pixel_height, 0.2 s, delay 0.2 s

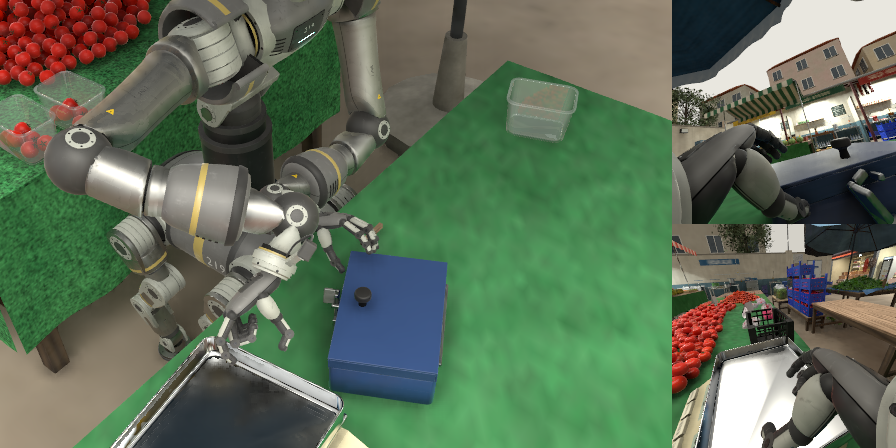R -106 885 659, 23 73 -65, -94 0 -34, 40, tips 12 3 97, 12 76 98, 5 37 62, -8 34 55, -18 32 50. L 38 1025 981, 52 53 -67, -70 72 3, 60, tips 12 -3 104, 18 -76 105, 3 -76 105, -10 -77 102, -23 -78 91. Camera 1129, 0 69 72, 100 0 0

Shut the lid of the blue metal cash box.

R257354244500500500499t500500500m500500499r500500500l500500500 L340273103499503487501t501500500i500501500m500499500r500500500l500500500
